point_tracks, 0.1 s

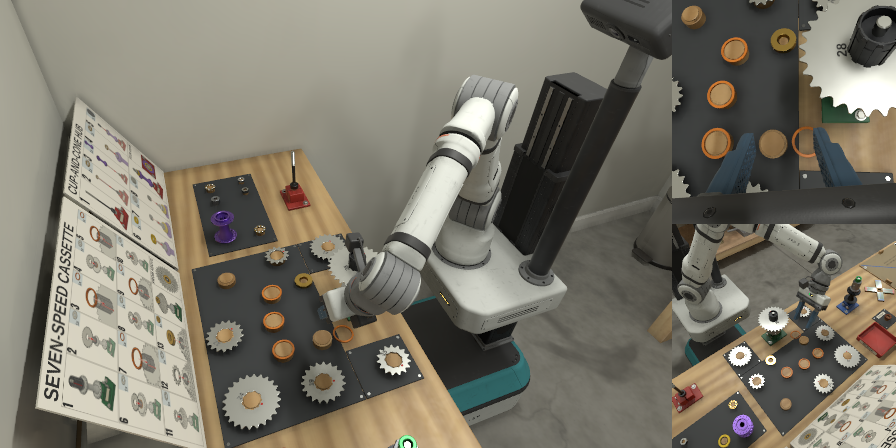R 4 156 820, -32 33 89, 89 -21 40, 51. Camera 762, 3 -75 -66
0: (361.2, 295.2, 0.713)
1: (319.7, 312.5, 0.806)
2: (353.8, 301.6, 0.834)

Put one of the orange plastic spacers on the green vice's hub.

0: (356.6, 298.2, 0.719)
1: (319.5, 312.3, 0.818)
2: (357.6, 305.9, 0.839)
